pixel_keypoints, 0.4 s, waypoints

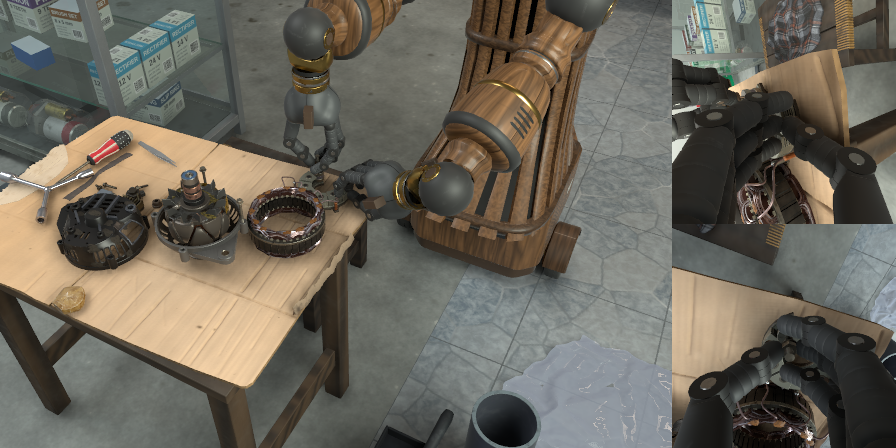R -37 -114 1141, 2 74 68, 100 5 -7, 8, tips 0 -9 144, 23 4 145, 0 17 147, -23 2 145. L 29 -55 1115, -54 -2 84, 36 90 25, 0, tips 0 7 144, 23 -3 145, 0 -7 147, -23 -8 147. Camera 1242, -2 -73 -68

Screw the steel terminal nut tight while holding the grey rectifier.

R475312501475397505482405496t500506497i500500500m500493498r500499500 L559450501518460501514444501t500497498i500500500m500504498r500504499
